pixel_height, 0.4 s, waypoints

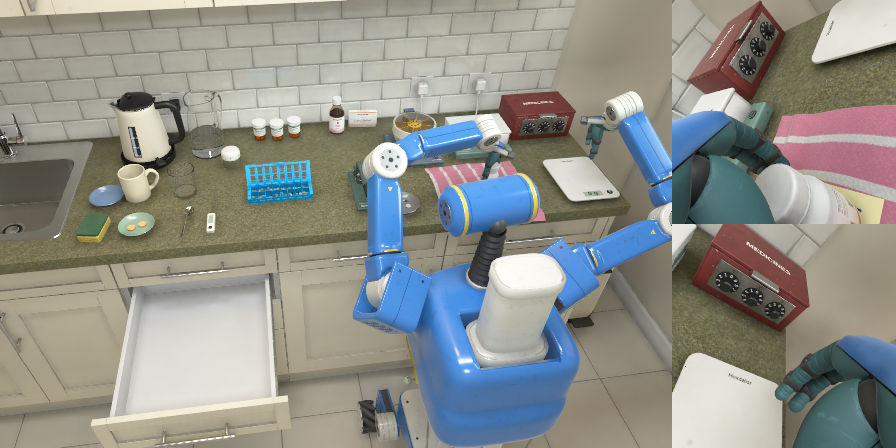R 775 918 1372, 0 100 0, 28 0 96, 60, tips 15 9 125, 22 84 126, 4 84 125. L 481 998 1364, 0 100 0, -52 0 -85, 71, tips 15 -4 124, 21 -90 125, 4 -90 125. Base. Camera 1364, 0 67 75, 100 0 0

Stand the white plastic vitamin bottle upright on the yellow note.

R591147447500500500501i500500500m500500500 L486156433500500500501t500500500i500499500m500499500 B500500500
